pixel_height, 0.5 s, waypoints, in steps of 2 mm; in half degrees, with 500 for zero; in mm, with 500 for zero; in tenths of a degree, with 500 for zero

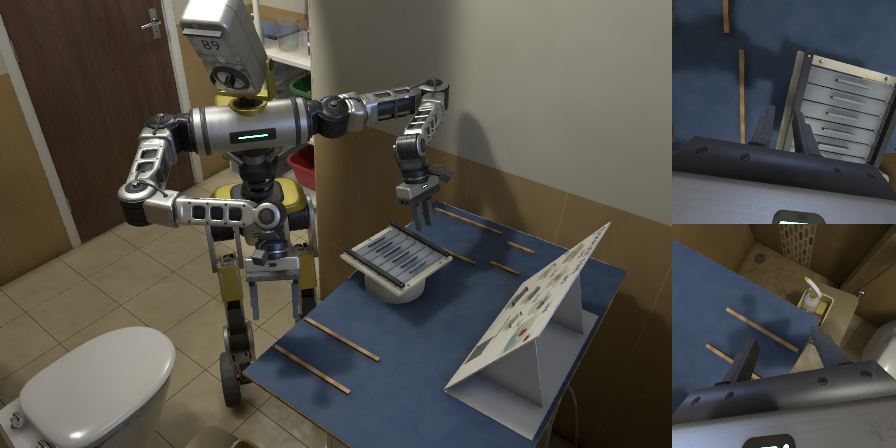R -139 828 839, 3 87 -50, -100 0 -7, 72. L 217 827 1156, 21 95 -23, -74 0 -68, 26. Base. Camera 1810, -1 58 81, 100 1 0

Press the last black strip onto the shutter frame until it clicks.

R275311492500500500500 L447207493500500500500 B500500500
